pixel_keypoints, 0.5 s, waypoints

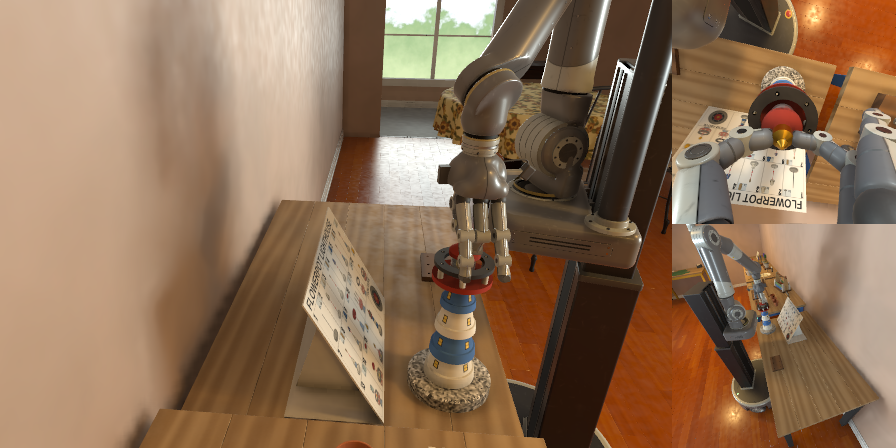R 238 37 911, -1 90 43, 7 43 -90, 20, tips 0 -24 157, 30 108 170, 0 19 159, -30 94 176. Base. Camera 759, 1 -90 -43

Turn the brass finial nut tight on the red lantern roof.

R637442502630529492627536511t500517491i500501499m500473485r500500500 B500500500
